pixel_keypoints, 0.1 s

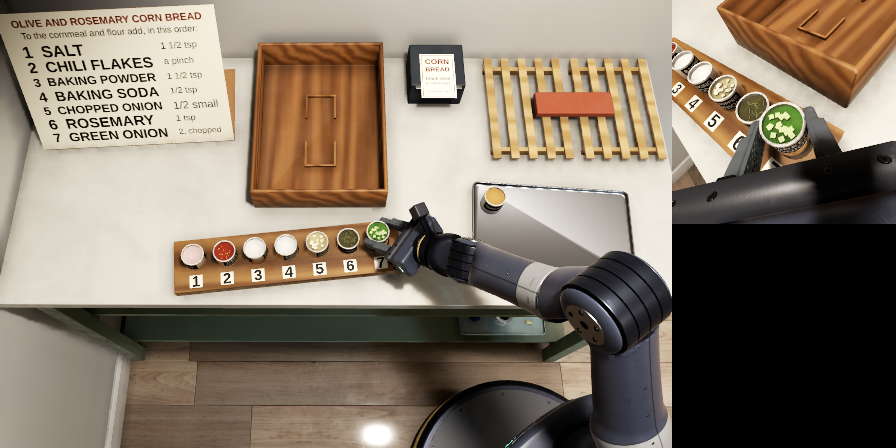R 84 18 1209, -64 -20 75, 59 -75 30, 44. Base. Camera 1202, 0 -37 -93

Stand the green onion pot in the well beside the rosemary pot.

R586533502534528503549497500 B500500500
